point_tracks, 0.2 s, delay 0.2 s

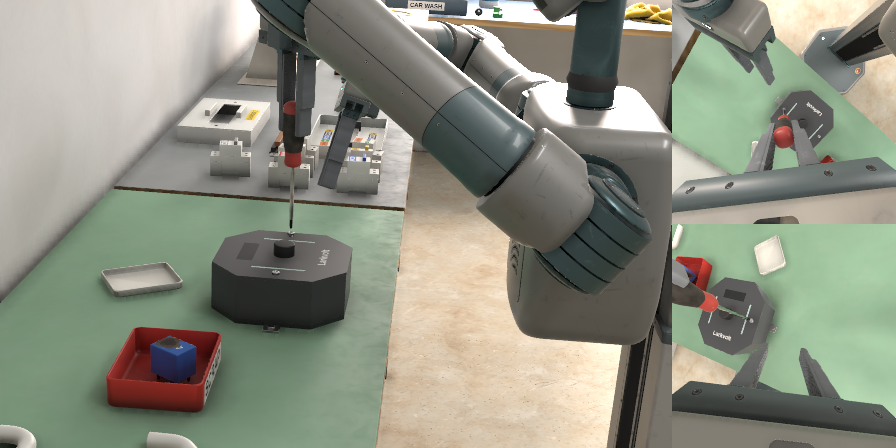R -14 -72 1762, -31 95 2, -7 -4 100, 58. L -63 -150 1615, -4 94 34, 66 28 -70, 28. Base. Camera 1512, 5 -94 -34
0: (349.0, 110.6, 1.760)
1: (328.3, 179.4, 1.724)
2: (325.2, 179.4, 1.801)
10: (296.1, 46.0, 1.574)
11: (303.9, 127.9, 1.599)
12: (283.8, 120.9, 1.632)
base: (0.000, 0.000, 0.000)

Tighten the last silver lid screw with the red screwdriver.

0: (349.0, 110.7, 1.760)
1: (328.3, 179.5, 1.724)
2: (325.2, 179.5, 1.801)
10: (295.2, 46.4, 1.574)
11: (299.4, 124.6, 1.618)
12: (286.4, 124.9, 1.613)
